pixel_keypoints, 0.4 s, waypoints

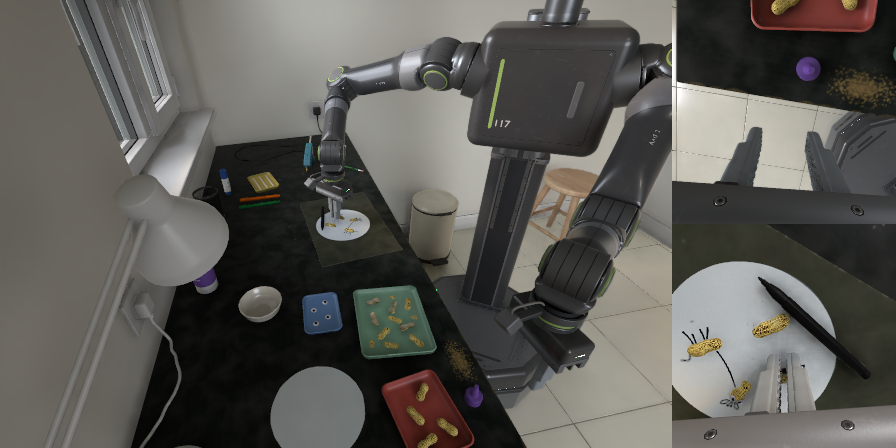R -2 -32 1110, 5 82 57, -74 -36 57, 5. L 308 234 563, -1 84 54, -25 -53 81, 39. Camera 632, -5 -82 -57

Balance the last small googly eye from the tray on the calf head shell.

R496431499500483501496480497 L713637500
